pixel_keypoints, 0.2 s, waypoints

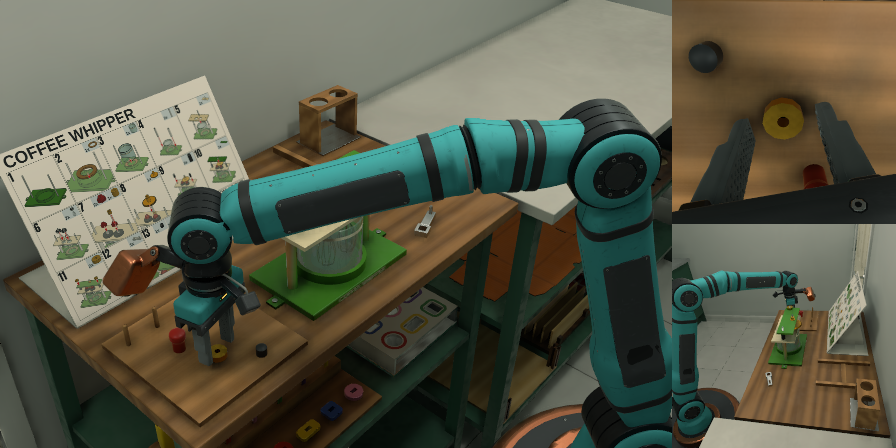R -183 185 1145, 0 82 58, -47 51 -72, 46. Base. Camera 847, 0 -82 -58

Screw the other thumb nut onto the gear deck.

R374597506394666505369706506 B500500500
